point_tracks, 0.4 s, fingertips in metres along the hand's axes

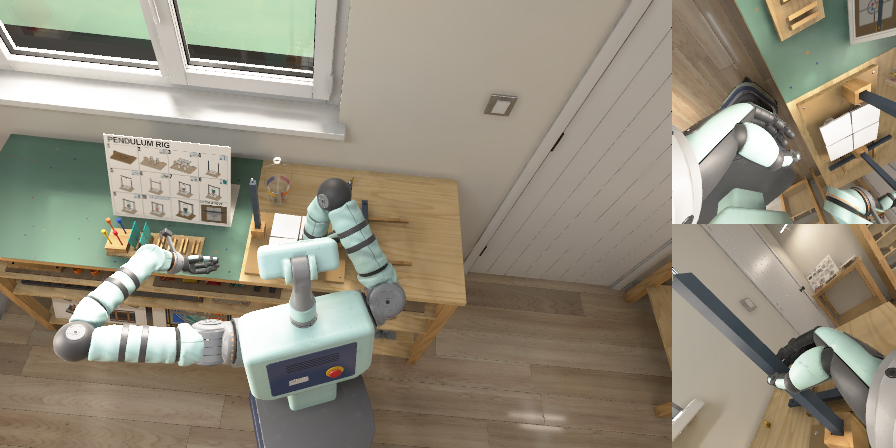R 29 -33 1542, 10 -84 54, 99 12 1, 14, tips 13 26 105, 20 52 106, 5 52 106. L -368 115 1448, 93 -14 33, 19 -58 -79, 15, tips 12 -25 104, 20 -53 105, 5 -53 105. Base. Camera 1486, 7 -53 -84
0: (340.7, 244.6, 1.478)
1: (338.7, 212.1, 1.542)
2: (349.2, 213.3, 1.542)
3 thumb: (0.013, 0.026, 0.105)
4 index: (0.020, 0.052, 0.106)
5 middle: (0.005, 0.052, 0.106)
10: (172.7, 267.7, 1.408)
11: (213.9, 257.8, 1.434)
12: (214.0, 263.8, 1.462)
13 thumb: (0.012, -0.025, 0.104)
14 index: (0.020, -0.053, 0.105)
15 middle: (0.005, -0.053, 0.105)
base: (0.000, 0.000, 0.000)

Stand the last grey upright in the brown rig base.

0: (340.0, 249.3, 1.502)
1: (340.2, 217.3, 1.567)
2: (346.3, 218.0, 1.567)
3 thumb: (0.014, 0.034, 0.103)
4 index: (0.019, 0.048, 0.105)
5 middle: (0.005, 0.049, 0.105)
10: (172.7, 267.6, 1.409)
11: (213.9, 257.8, 1.434)
12: (214.0, 263.8, 1.462)
13 thumb: (0.012, -0.026, 0.104)
15 middle: (0.005, -0.054, 0.105)
